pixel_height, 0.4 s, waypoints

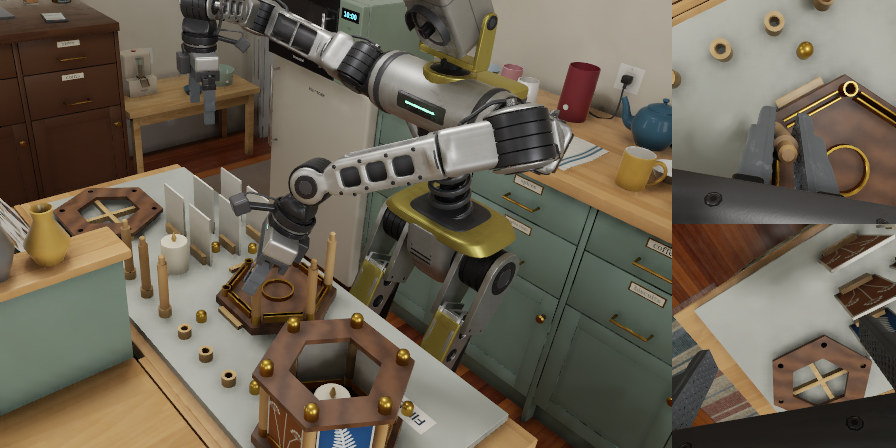R -234 503 1244, 0 100 0, 41 0 -91, 110. L -83 622 820, -42 91 -1, -1 0 100, 15. Base. Camera 735, 4 52 85, 100 -8 0

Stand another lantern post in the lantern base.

R201106232 L250282111500499500517 B500500500
